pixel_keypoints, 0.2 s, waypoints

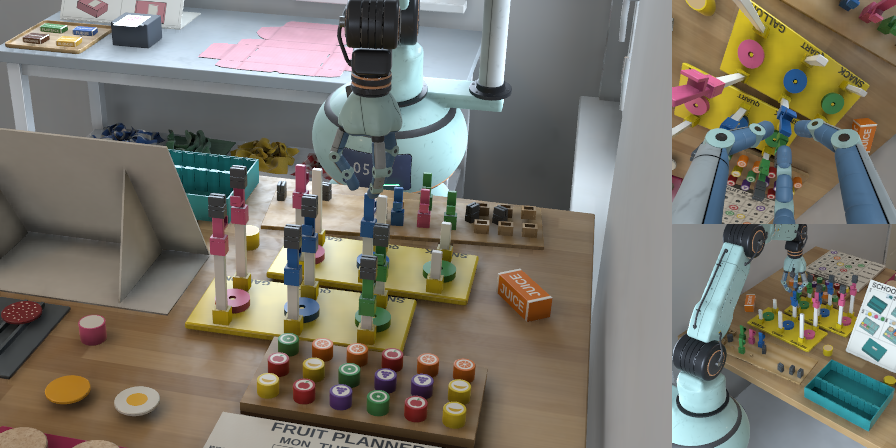R 50 -63 1584, -1 89 45, 97 12 -21, 28, tips 0 -22 146, 19 11 147, -19 11 147. Base. Camera 862, 1 -89 -46

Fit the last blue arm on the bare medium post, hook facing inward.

R537300506520407506550412506t500500500i500500499m500500500 B500500500
